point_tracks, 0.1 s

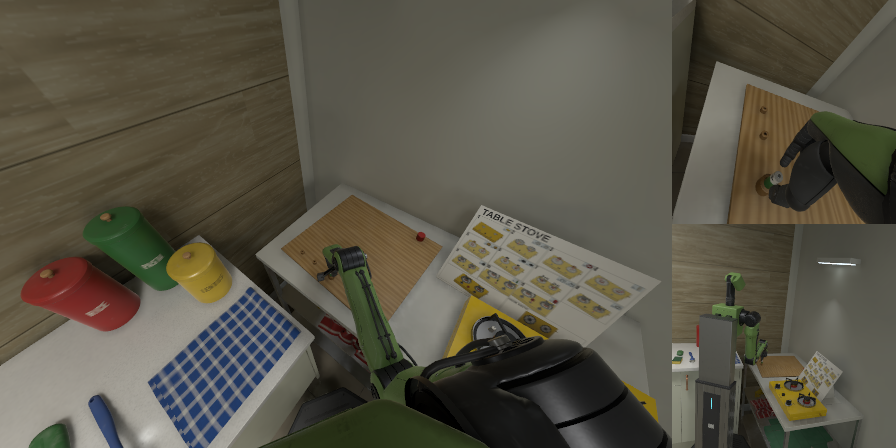R -16 158 789, 0 67 74, -36 -69 63, 15, tips 15 26 124, 15 68 126, 6 43 74, -10 40 66. Base. Head -18 48. Camera 1614, 0 -67 -74
0: (329.7, 247.8, 0.700)
1: (332.1, 271.9, 0.778)
2: (328.6, 263.9, 0.800)
3: (0.015, 0.026, 0.124)
4: (0.015, 0.068, 0.126)
5: (0.006, 0.043, 0.074)
6: (-0.010, 0.040, 0.066)
base: (0.000, 0.000, 0.000)
head: (-0.315, 0.838)

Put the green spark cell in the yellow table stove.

0: (329.7, 249.3, 0.707)
1: (332.2, 273.2, 0.785)
2: (328.7, 265.0, 0.807)
3: (0.015, 0.025, 0.125)
5: (0.007, 0.043, 0.075)
